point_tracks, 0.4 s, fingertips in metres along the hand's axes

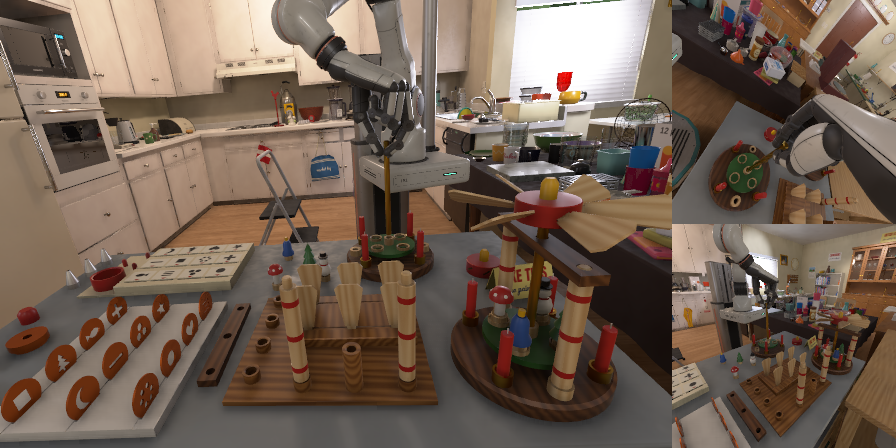R 102 -159 699, 14 93 34, 97 -7 -23, 0, tips 22 55 176, 34 76 178, 9 74 177, -14 61 79, -31 59 72. Base. Camera 371, -8 -93 -35
0: (378.2, 84.5, 0.657)
1: (379.2, 146.8, 0.701)
2: (388.8, 145.7, 0.696)
3 thumb: (0.022, 0.055, 0.176)
4 index: (0.034, 0.076, 0.178)
5 middle: (0.009, 0.074, 0.177)
6 ring: (-0.014, 0.061, 0.079)
7 little: (-0.031, 0.059, 0.072)
base: (0.000, 0.000, 0.000)

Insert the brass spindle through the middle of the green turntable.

0: (378.8, 87.0, 0.659)
1: (379.7, 149.1, 0.702)
2: (389.4, 148.0, 0.697)
3 thumb: (0.022, 0.061, 0.174)
4 index: (0.033, 0.072, 0.176)
5 middle: (0.009, 0.071, 0.176)
6 ring: (-0.014, 0.061, 0.080)
7 little: (-0.030, 0.059, 0.073)
